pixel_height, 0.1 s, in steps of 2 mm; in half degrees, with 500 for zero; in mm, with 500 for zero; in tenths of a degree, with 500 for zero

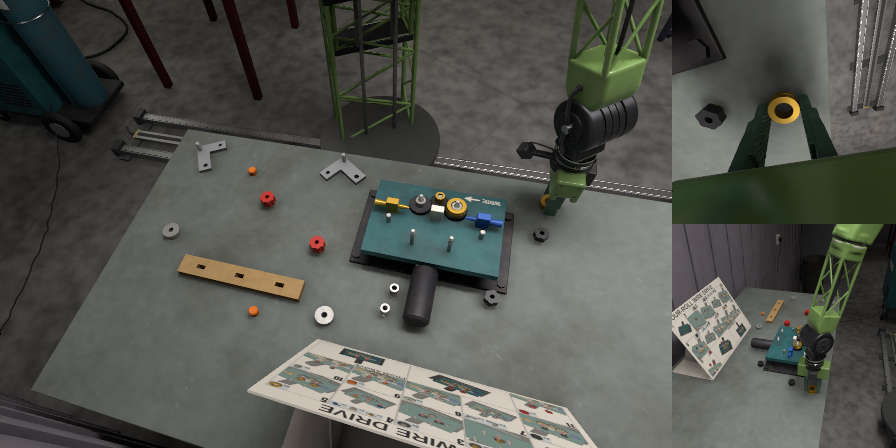R 359 794 527, 0 100 0, 27 0 96, 36. Base. Camera 1648, -8 84 54, 100 10 0

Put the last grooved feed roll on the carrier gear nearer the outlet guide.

R549202430500500500488 B500500500
